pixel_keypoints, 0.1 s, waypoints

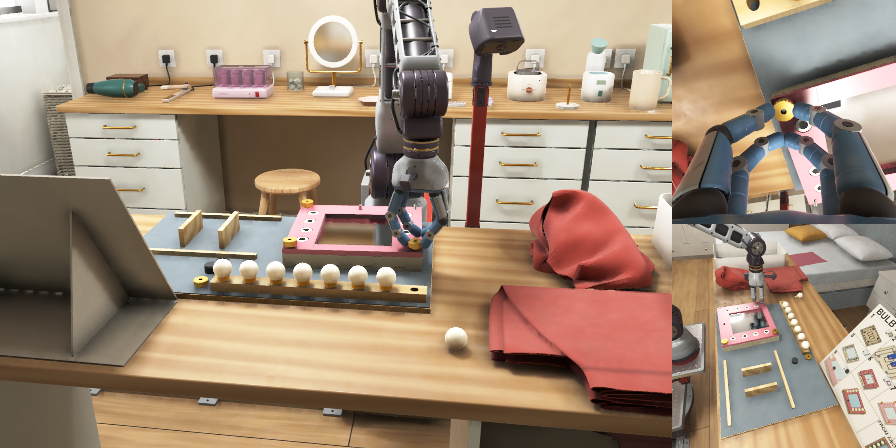R 146 20 1142, 2 93 37, -93 -12 36, 17, tips 18 -17 146, 18 17 146, -18 5 142, -18 -6 142. Base. Camera 1314, -2 -93 -37

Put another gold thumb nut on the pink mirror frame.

R587420495590521494581515497t500514495i500481492m500492496r500509496 B500500500
